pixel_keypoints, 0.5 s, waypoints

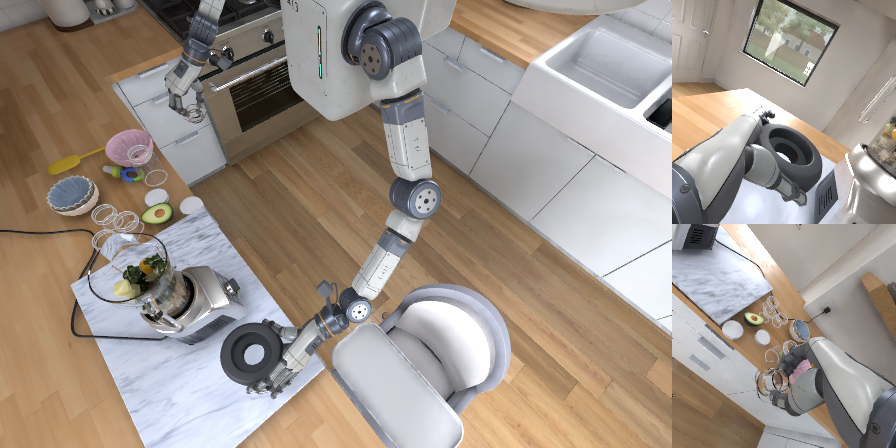R -423 -340 983, -13 42 90, -70 60 -38, 29, tips 16 23 124, 22 69 126, 7 67 125, -10 43 55, -22 42 51. L -162 262 709, -93 10 36, 16 -76 63, 96, tips 15 9 123, 21 -130 107, 2 -120 117, -17 -113 115, -31 -125 83. Camera 1825, 1 -51 -86

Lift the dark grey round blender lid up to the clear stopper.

R341264477358312477348320483t502523493i498484496m500492497r500500500l501499501 L472682469t498479504i500500500m501512503r501509503l500499500
